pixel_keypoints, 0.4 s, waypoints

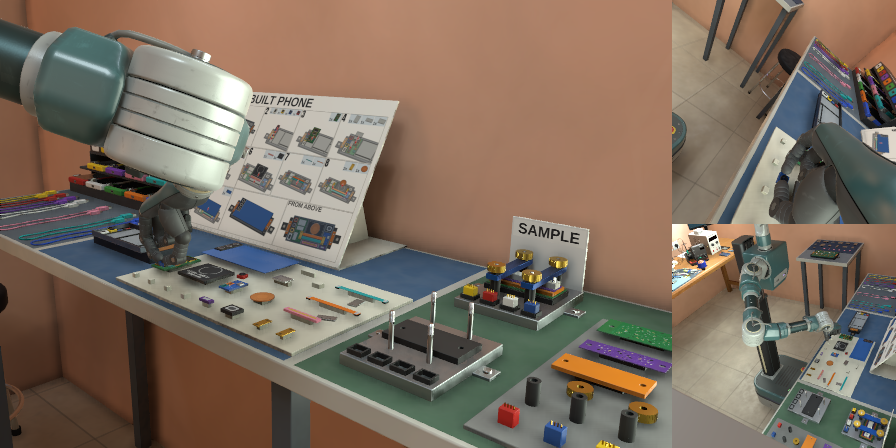R -248 60 935, -2 97 25, -74 -19 65, 2, tips 18 33 107, 18 57 108, 7 45 64, -10 41 58, -22 41 53. Base. Camera 332, 1 -97 -25

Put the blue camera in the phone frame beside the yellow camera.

R304401623305509631299504625t501505498i501497498m500500500r500500500l500500500 B500500500
